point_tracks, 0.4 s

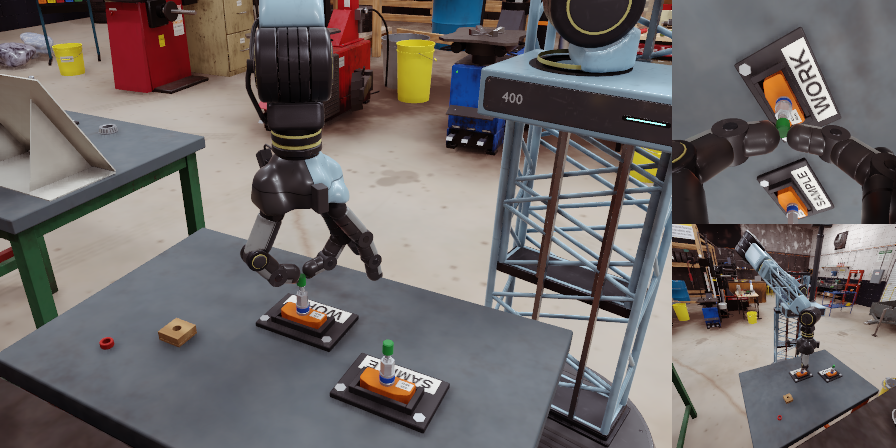R -45 69 786, 1 89 46, 87 -23 44, 5, tips 0 -16 158, 30 108 170, 0 12 160, -30 95 176. Camera 1353, -2 -89 -46
0: (297.7, 192.6, 0.732)
1: (292.5, 277.6, 0.781)
2: (309.2, 272.6, 0.792)
3: (0.000, -0.016, 0.158)
4: (0.030, 0.108, 0.170)
5: (0.000, 0.012, 0.160)
6: (-0.030, 0.095, 0.176)

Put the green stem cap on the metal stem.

0: (298.2, 193.9, 0.730)
1: (294.2, 275.5, 0.787)
2: (308.8, 276.9, 0.783)
3: (0.000, -0.011, 0.155)
4: (0.030, 0.109, 0.169)
5: (0.000, 0.004, 0.156)
6: (-0.030, 0.094, 0.176)
